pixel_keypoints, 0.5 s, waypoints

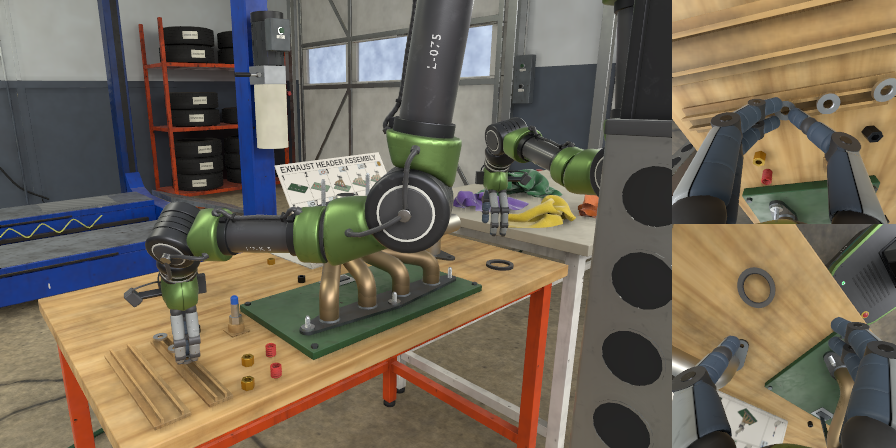R 393 -1 1256, 1 97 26, -3 26 -97, 100, tips 0 -59 145, 12 58 147, -12 58 146. L -256 216 850, 1 97 25, -39 -23 89, 7, tips 0 14 146, 12 -10 147, -12 -11 147. Base. Camera 453, -1 -97 -25

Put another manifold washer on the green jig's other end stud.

R657428500647488503660508497t500500500i500501500m500500500 L342570492348666489349673497t500492496i500507497m500509497 B501500500
